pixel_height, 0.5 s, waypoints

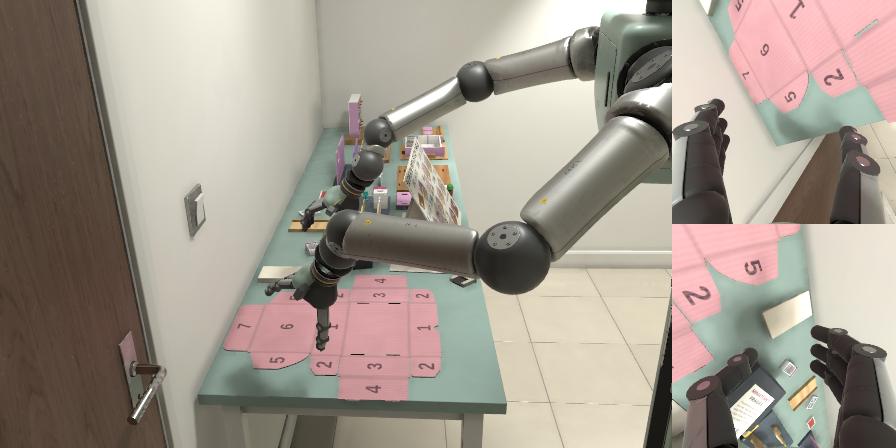R -72 666 1491, -54 82 19, -78 -57 27, 61, tips 0 -40 145, 23 39 147, 0 39 146, -23 39 147. L -107 664 1085, -39 82 41, 57 57 -59, 126, tips 0 76 145, 23 -74 147, 0 -74 147, -23 -74 147. Base. Camera 814, -2 40 92, 100 5 0

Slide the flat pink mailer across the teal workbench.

R322247100501501500533t500483500i500517500m500517500r500517500 L301334101501499500487t500486502i500509501m500509501r500509501 B500500500
